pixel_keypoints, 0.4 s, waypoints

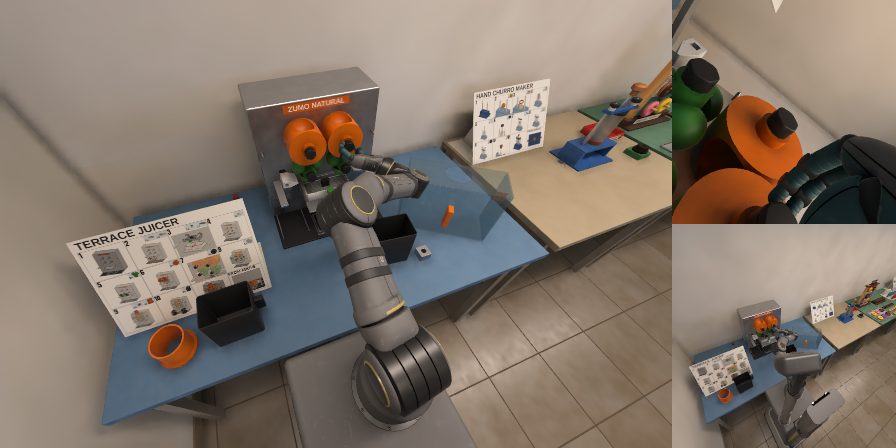R 37 -222 772, -41 -72 57, -86 10 -50, 29, tips 13 17 104, 18 59 105, 3 59 105. Base. Camera 786, 0 -64 -77

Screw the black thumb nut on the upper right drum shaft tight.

R531423500520386502504385496t500496500i500505500m500505500 B500500500
